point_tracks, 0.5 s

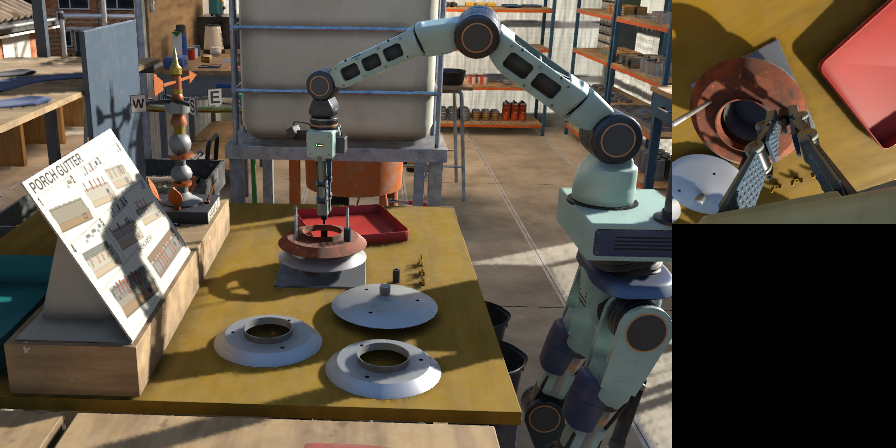R -28 -44 1823, -1 95 31, 21 -30 93, 15. Base. Camera 1548, 1 -95 -31
0: (323.1, 153.6, 1.786)
1: (321.4, 206.1, 1.807)
2: (324.8, 201.9, 1.840)
base: (0.000, 0.000, 0.000)

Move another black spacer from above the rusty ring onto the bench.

0: (324.6, 121.6, 1.762)
1: (323.2, 174.7, 1.787)
2: (325.9, 171.9, 1.812)
